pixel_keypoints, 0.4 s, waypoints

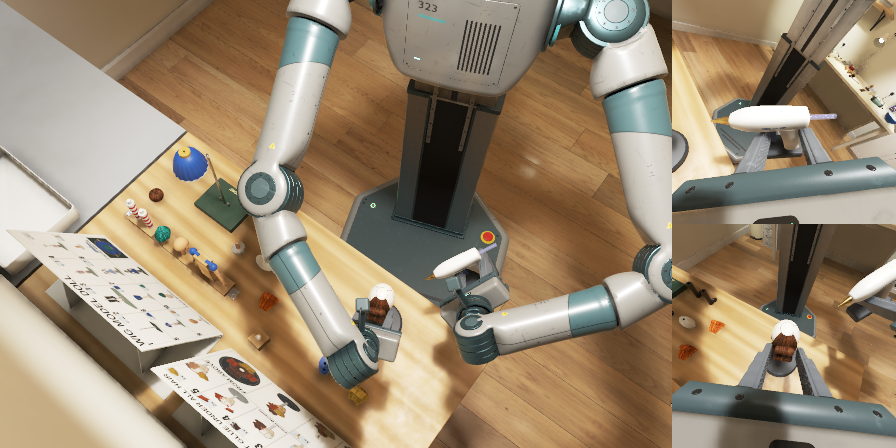R 85 190 1339, 22 -19 96, 96 24 -17, 44. L 286 81 1341, 15 -47 87, 74 -53 -41, 47. Base. Camera 1423, -3 -47 -88

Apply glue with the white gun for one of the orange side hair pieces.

R530665499 L636604500646545501622567499 B500500500
